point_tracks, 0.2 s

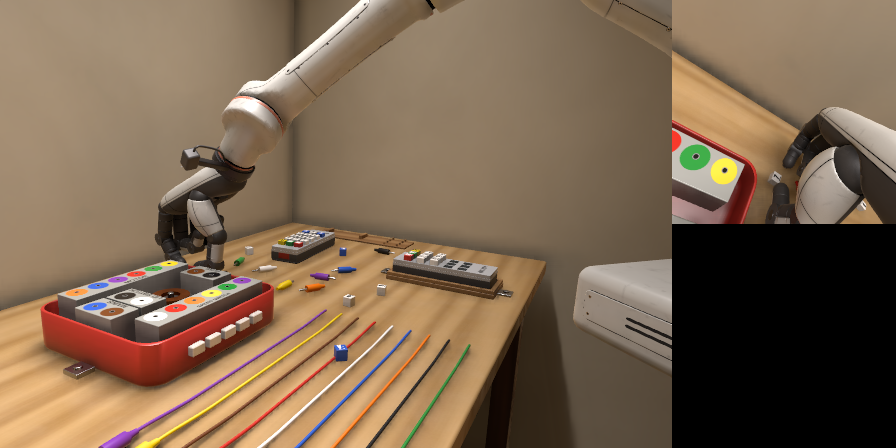R -241 81 830, -3 98 21, -82 -15 56, 12, tips 24 43 155, 25 90 157, 9 62 105, -14 57 94, -31 55 85. Base. Camera 281, 3 -98 -21
0: (188.3, 200.8, 0.805)
1: (197.2, 273.5, 0.821)
2: (184.6, 269.7, 0.839)
3: (0.024, 0.043, 0.155)
4: (0.025, 0.090, 0.157)
5: (0.009, 0.062, 0.105)
6: (-0.014, 0.057, 0.094)
7: (-0.031, 0.055, 0.085)
base: (0.000, 0.000, 0.000)

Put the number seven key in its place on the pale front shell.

0: (189.0, 201.1, 0.805)
1: (197.5, 273.8, 0.822)
2: (184.9, 269.9, 0.840)
3: (0.024, 0.042, 0.155)
4: (0.024, 0.090, 0.157)
7: (-0.030, 0.056, 0.084)
